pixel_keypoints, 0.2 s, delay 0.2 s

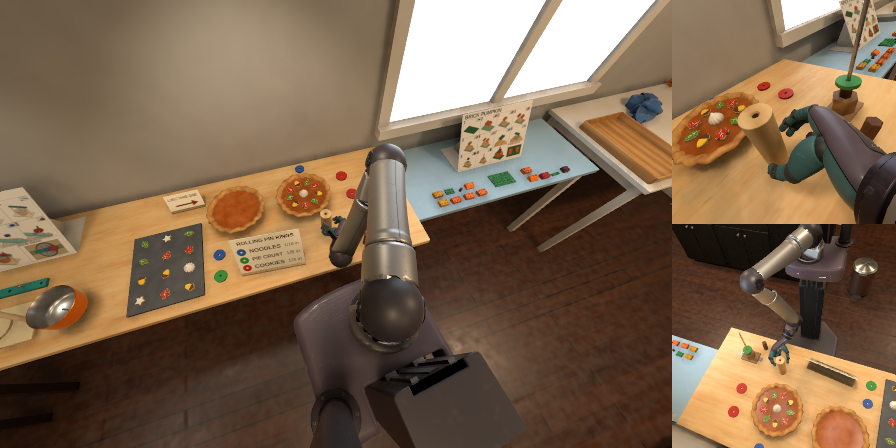R -25 9 1049, -54 -8 84, 68 -63 38, 54, tips 15 12 125, 24 81 126, 6 81 126, -10 41 66, -21 39 60. Base. Camera 982, 0 -51 -86

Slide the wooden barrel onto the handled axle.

R506505512486507513496493508t500504500i501496500m500496500r500500500l500500500 B500500500
